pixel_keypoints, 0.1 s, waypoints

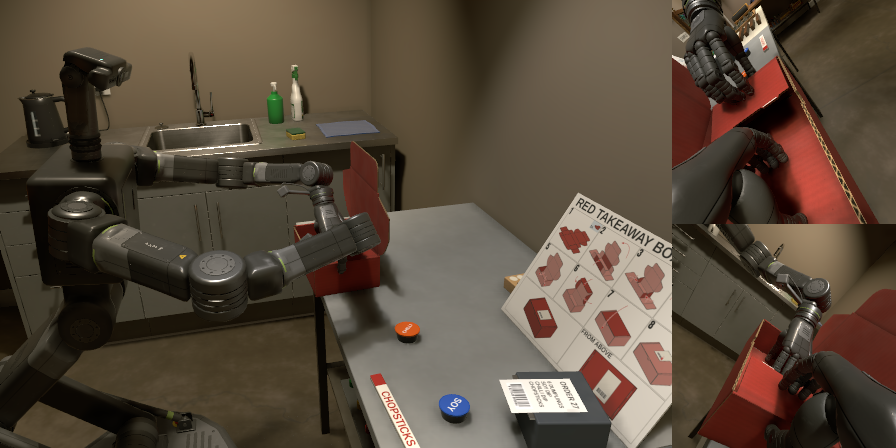R 7 87 1295, -3 71 70, -17 -70 70, 45, tips 15 21 124, 21 79 125, 4 82 125, -12 82 121, -27 83 109. L -23 85 1459, 3 92 39, -36 -36 86, 61, tips 15 -8 124, 21 -84 125, 4 -85 125, -13 -85 121, -27 -88 109. Base. Camera 1530, -3 -92 -40

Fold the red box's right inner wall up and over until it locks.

R503503513504573506500550503t500507499i500494499m500495500r500494500l500495500 L489485500485539498496556503t500498500i500499500m500500500r500500500l500500500 B500500500
